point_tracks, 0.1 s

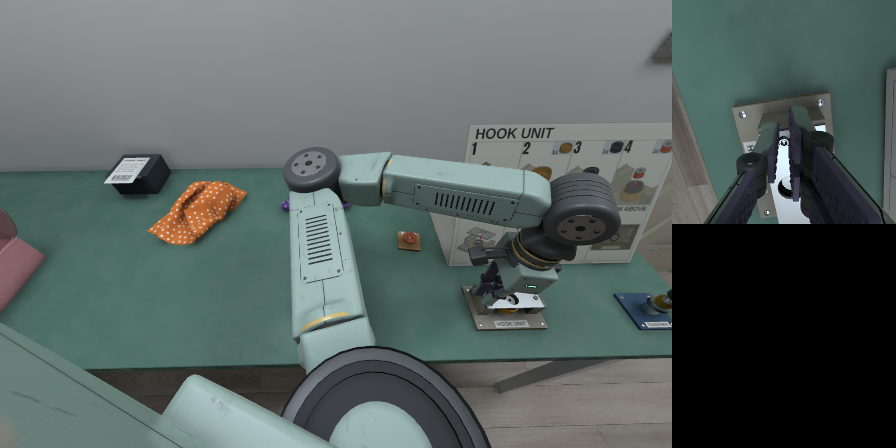R 300 139 512, 0 64 76, 14 -76 64, 7. Base. Head 22 50. Camera 1326, 0 -64 -77
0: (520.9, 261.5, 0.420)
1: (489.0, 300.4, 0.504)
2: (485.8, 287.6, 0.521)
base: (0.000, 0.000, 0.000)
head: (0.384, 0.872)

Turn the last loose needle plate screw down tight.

0: (520.9, 261.5, 0.420)
1: (488.6, 298.8, 0.506)
2: (486.3, 289.3, 0.518)
head: (0.383, 0.872)
